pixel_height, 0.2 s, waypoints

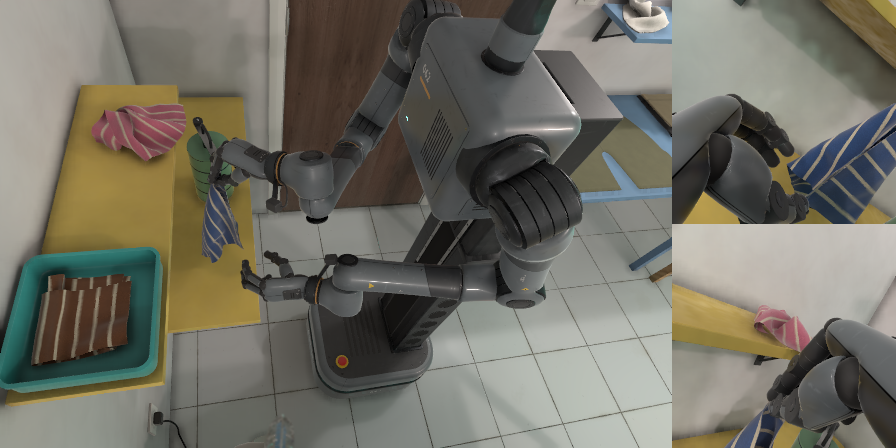R -154 668 548, -57 82 7, -70 -53 48, 0, tips 16 40 124, 24 49 124, 6 46 124, -14 43 56. L -63 854 462, -58 26 77, 80 0 60, 38, tips 17 -19 124, 26 -74 125, 6 -74 124, -13 -41 65. Base. Camera 1026, 11 82 56, 99 -14 0

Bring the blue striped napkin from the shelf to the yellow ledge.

R215177358t505531485i499483492m500488492r500500500 L255256169500497500506t500503500i500498500m500498500r500500502 B500500500
